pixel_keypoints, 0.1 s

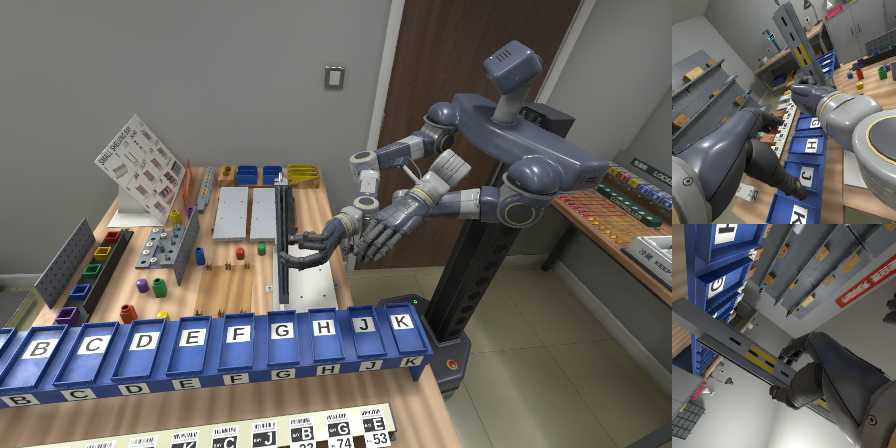R -111 57 718, -98 2 -18, 16 62 -77, 35, tips 16 21 124, 24 71 125, 6 71 126, -10 40 57, -19 35 59. L 89 54 732, -34 82 46, 69 -11 71, 96, tips 15 12 123, 21 -106 124, 4 -106 125, -13 -107 122, -28 -104 102. Base. Camera 1610, 10 -79 -61

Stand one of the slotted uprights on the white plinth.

R501542513449535505450554522t502535488i497482495m499483494r500500499l501500500 L561467501553529500522541500
